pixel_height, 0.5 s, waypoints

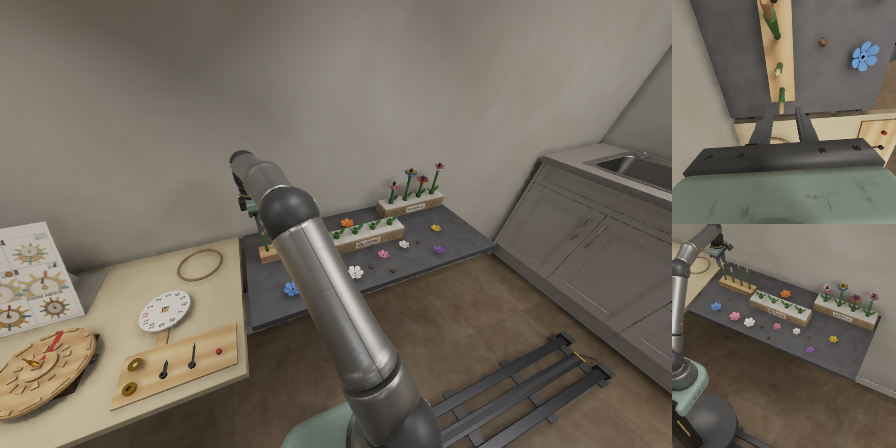R -264 496 606, -1 100 0, 36 0 -93, 32. Base. Camera 665, 0 63 78, 100 0 0

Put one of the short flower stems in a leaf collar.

R263235110500501499500 B500500500
